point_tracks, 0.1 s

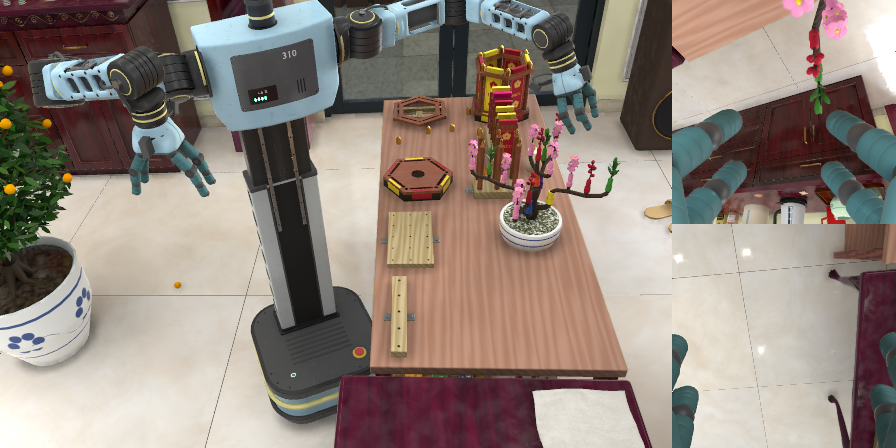R -300 -75 1111, 9 76 64, 98 3 -18, 112, tips 19 -66 131, 19 66 131, -19 66 131, -19 -66 131. L 580 -244 1416, 44 84 32, 53 -53 66, 50, tips 18 33 131, 19 -33 131, -19 -33 131, -19 33 131. Base. Camera 1197, -9 -76 -64
0: (153.2, 126.1, 1.034)
1: (138.9, 181.6, 1.123)
2: (205.7, 183.1, 1.099)
3: (0.019, -0.066, 0.131)
4: (0.019, 0.066, 0.131)
5: (-0.019, 0.066, 0.131)
6: (-0.019, -0.066, 0.131)
10: (565.6, 72.3, 1.378)
11: (585.7, 113.0, 1.439)
12: (578.1, 125.5, 1.393)
13: (0.018, 0.033, 0.131)
14: (0.019, -0.033, 0.131)
15: (-0.019, -0.033, 0.131)
16: (-0.019, 0.033, 0.131)
base: (0.000, 0.000, 0.000)

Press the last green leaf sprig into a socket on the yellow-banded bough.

0: (153.4, 126.2, 1.034)
1: (139.1, 181.7, 1.123)
2: (205.9, 183.2, 1.099)
10: (565.0, 72.4, 1.378)
11: (584.8, 113.3, 1.440)
12: (577.0, 125.8, 1.394)
15: (-0.019, -0.032, 0.131)
